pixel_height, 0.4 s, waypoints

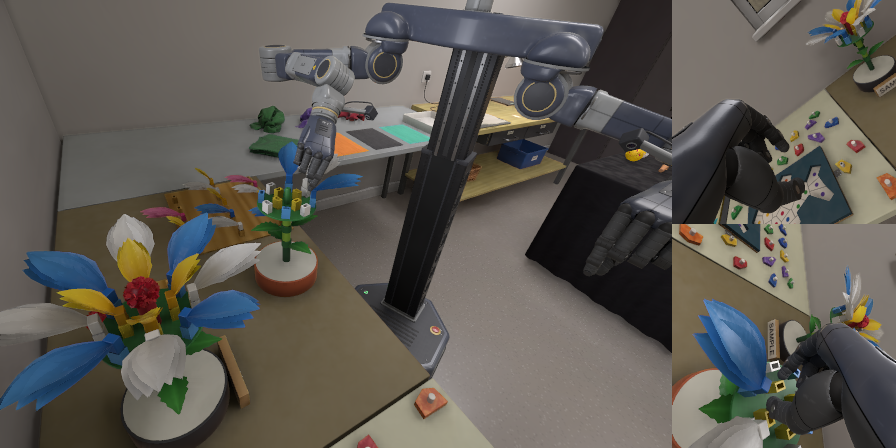R -25 343 659, -27 96 -3, 6 -2 -100, 10, tips 15 29 124, 15 65 125, 6 42 72, -10 40 66, -21 39 59. L 376 260 324, -30 94 -17, 82 35 46, 19, tips 15 -23 125, 15 -71 126, 7 -44 75, -10 -40 66, -21 -39 59. Base. Camera 625, 5 57 82, 100 -9 0

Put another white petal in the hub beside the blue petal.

R311176295500501500503t500497500i500502500m500501502r500500499l500500500 L598265366500500500499t500500500i500500500m500500500r500500500l500500500 B500500500
